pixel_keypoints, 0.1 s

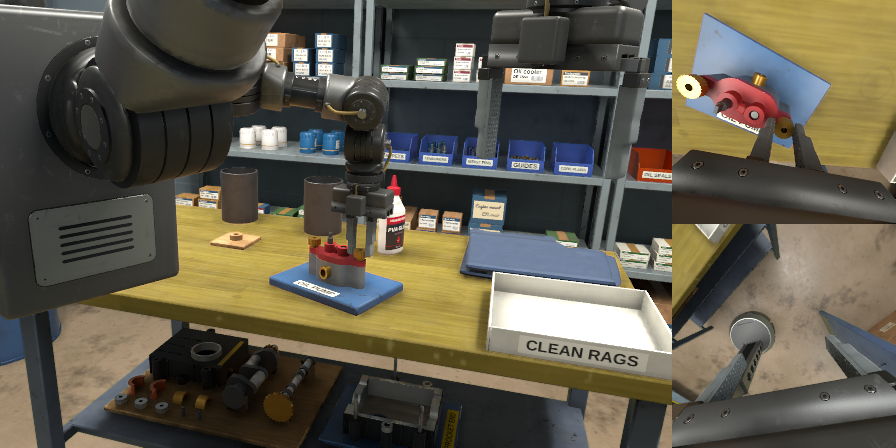R 189 -63 504, -3 96 28, 71 22 -67, 110. L 48 48 1102, -3 96 28, 91 14 -39, 26. Camera 1422, 3 -96 -28

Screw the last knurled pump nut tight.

R727182500 L526445500528536503519534497
